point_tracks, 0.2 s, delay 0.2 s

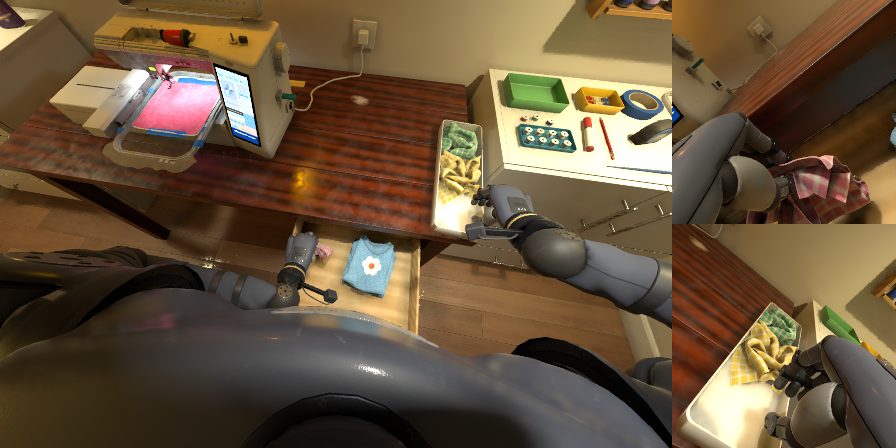R 337 -33 550, 5 14 99, 18 -97 13, 24, tips 15 27 125, 21 66 125, 4 66 125, -12 67 122, -27 69 109. L -68 64 696, 8 -1 100, -17 99 2, 0, tips 16 -40 125, 21 -54 127, 6 -52 126, -13 -47 122, -27 -48 110. Base. Camera 802, 0 -42 -91
0: (511.6, 196.1, 0.431)
1: (475.3, 218.0, 0.547)
2: (477.2, 200.1, 0.552)
3: (0.015, 0.027, 0.125)
4: (0.021, 0.066, 0.125)
5: (0.004, 0.066, 0.125)
6: (-0.012, 0.067, 0.122)
7: (-0.027, 0.069, 0.109)
10: (303.9, 249.1, 0.577)
11: (311.9, 247.5, 0.697)
12: (313.0, 241.0, 0.696)
13: (0.016, -0.040, 0.125)
14: (0.021, -0.054, 0.127)
15: (0.006, -0.052, 0.126)
16: (-0.013, -0.047, 0.122)
17: (-0.027, -0.048, 0.110)
base: (0.000, 0.000, 0.000)

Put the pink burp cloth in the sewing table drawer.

0: (511.6, 196.0, 0.431)
1: (475.3, 218.0, 0.547)
2: (477.1, 200.0, 0.553)
10: (305.3, 246.9, 0.580)
11: (312.9, 245.7, 0.700)
12: (314.0, 239.2, 0.700)
13: (0.021, -0.079, 0.103)
14: (0.019, -0.028, 0.114)
15: (0.005, -0.039, 0.119)
16: (-0.013, -0.048, 0.122)
